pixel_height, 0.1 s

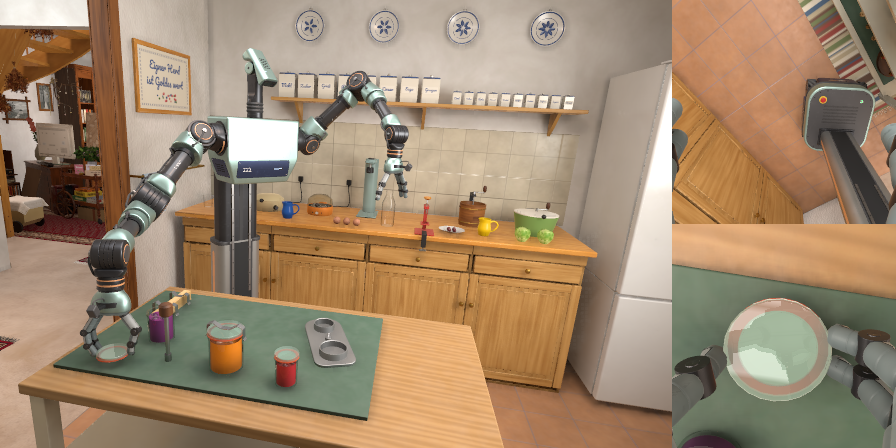R -519 559 901, 0 99 -13, -100 0 -2, 65, tips 0 -46 145, 12 36 146, -12 35 146. L 230 258 1586, 0 100 0, -76 0 -65, 126, tips 0 75 145, 12 -74 147, -12 -74 147. Base. Camera 604, 1 24 97, 100 -5 0

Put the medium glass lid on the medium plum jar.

R113335076500494500485t500512499i500490498m500491498 L390194346 B500500500
